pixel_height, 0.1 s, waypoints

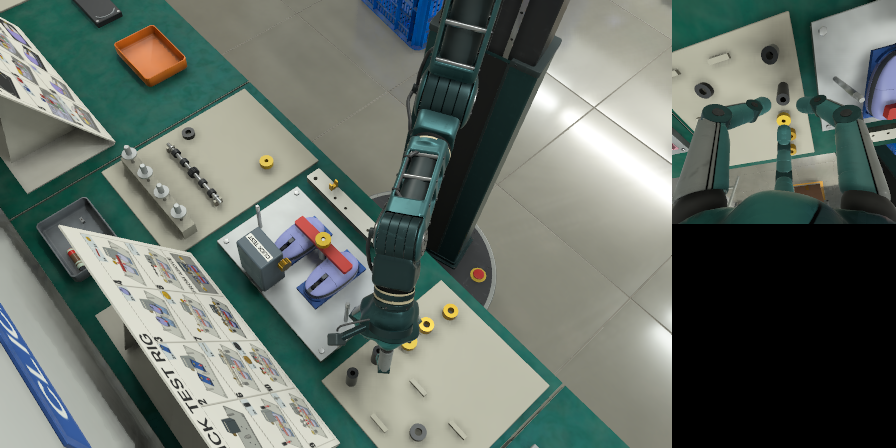R 107 962 335, 0 100 0, 7 0 100, 36, tips 0 -26 152, 22 13 152, -23 13 152. Base. Camera 1051, 3 86 50, 100 -3 0

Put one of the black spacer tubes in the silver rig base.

R380343081500501500498t500502500i500500500m502499500 B500500500
